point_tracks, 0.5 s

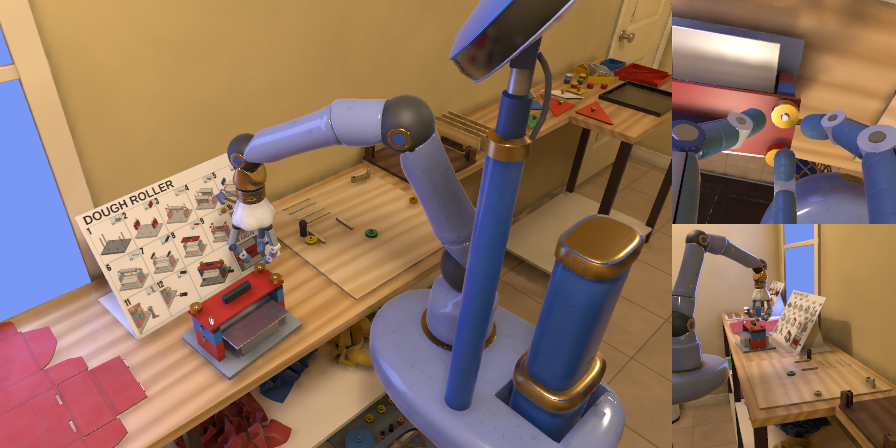R -173 66 1194, 0 81 58, 90 -26 36, 30, tips 0 -24 146, 17 14 145, -20 13 146. Base. Camera 909, -1 -82 -58
0: (251.8, 207.8, 1.125)
1: (245.8, 256.2, 1.185)
2: (267.4, 249.9, 1.203)
3: (0.000, -0.024, 0.146)
4: (0.017, 0.014, 0.145)
5: (-0.020, 0.013, 0.146)
base: (0.000, 0.000, 0.000)

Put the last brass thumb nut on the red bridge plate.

0: (259.6, 205.2, 1.139)
1: (251.6, 254.1, 1.197)
2: (276.3, 246.0, 1.221)
3: (0.000, -0.029, 0.147)
4: (0.024, 0.014, 0.147)
5: (-0.024, 0.014, 0.146)
